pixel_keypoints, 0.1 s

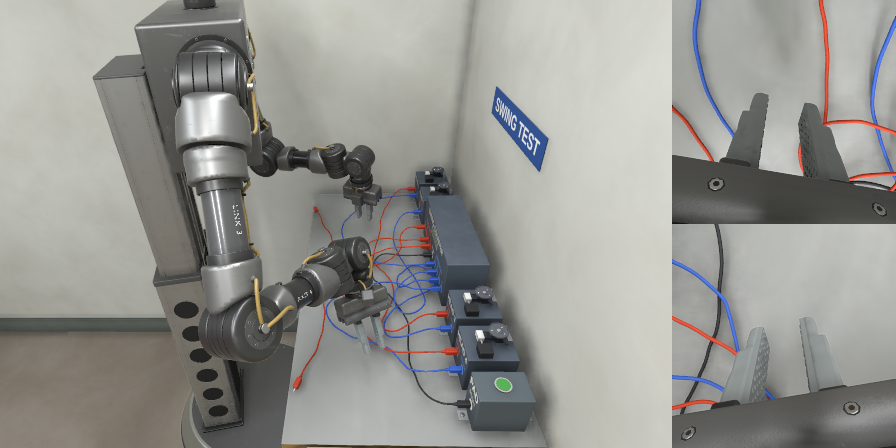R 82 264 921, 26 96 12, -88 29 -37, 26. L 91 -28 1354, 11 73 68, 87 25 -42, 26. Base. Camera 1590, -3 -83 -56

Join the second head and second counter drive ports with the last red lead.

R515603505534678498516687505 L517439516526483518512480513 B500500500
